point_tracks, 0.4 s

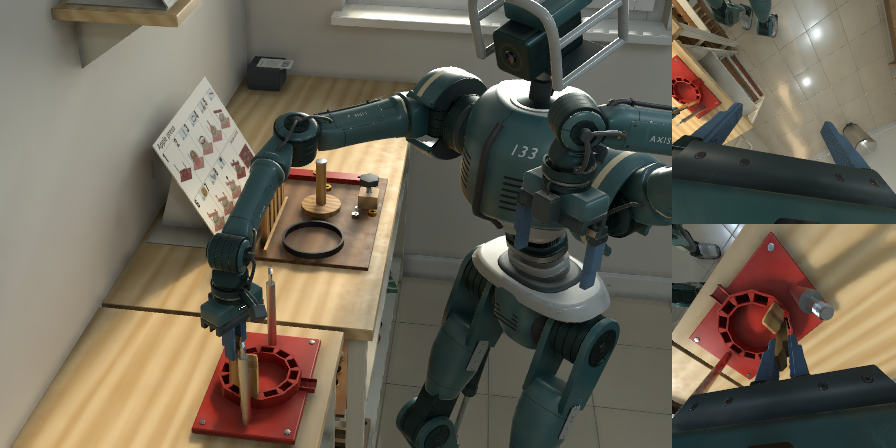R -182 227 1594, -1 85 52, -63 40 -67, 13. L 302 49 1228, -1 85 52, 59 43 -69, 110. Base. Camera 1158, 1 -85 -52
0: (230.7, 294.6, 1.531)
1: (240.6, 344.3, 1.605)
2: (227.7, 353.3, 1.583)
10: (565.3, 182.1, 1.166)
11: (589.4, 280.0, 1.184)
12: (518.4, 237.4, 1.273)
base: (0.000, 0.000, 0.000)

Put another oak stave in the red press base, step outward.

0: (230.0, 305.2, 1.545)
1: (236.8, 355.9, 1.613)
2: (229.1, 361.4, 1.600)
